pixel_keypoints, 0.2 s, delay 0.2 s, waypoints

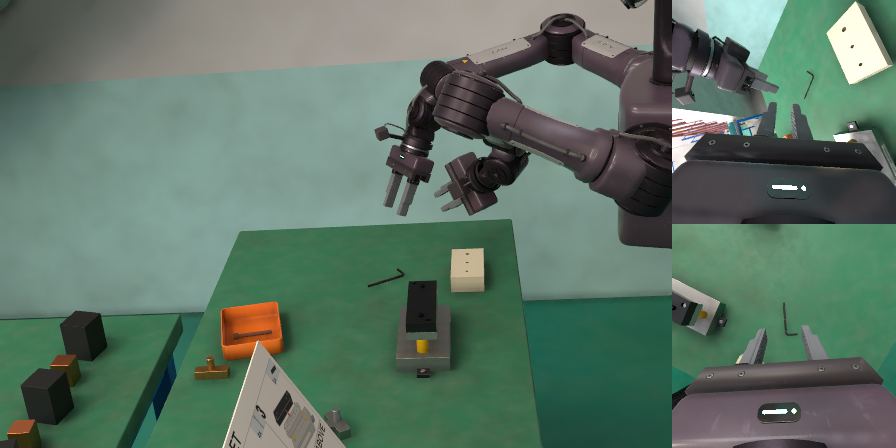R 129 -39 2230, -30 93 21, -43 -33 84, 50. L 220 -49 2101, -46 31 83, 43 90 -9, 21. Base. Camera 1053, -9 -91 -41

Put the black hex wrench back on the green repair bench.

done
